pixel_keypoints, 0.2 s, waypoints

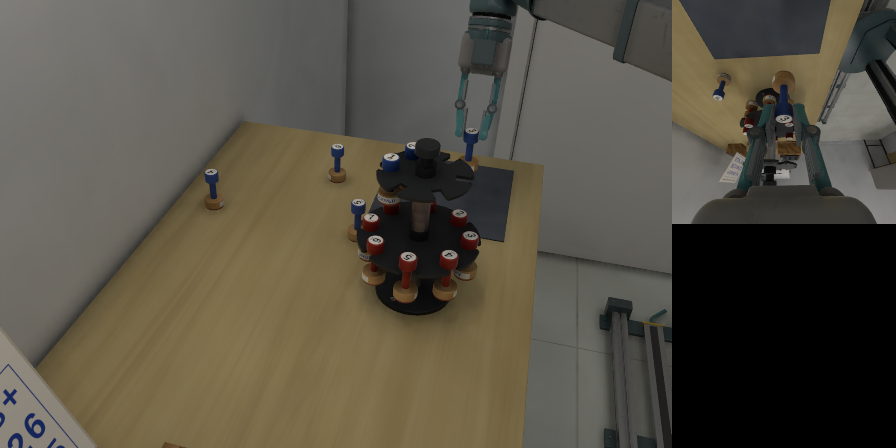R 205 -144 1051, -13 97 20, 96 18 -22, 21. Base. Camera 664, 1 -81 -58

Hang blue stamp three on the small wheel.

R647229431622356431644361433 B500500500
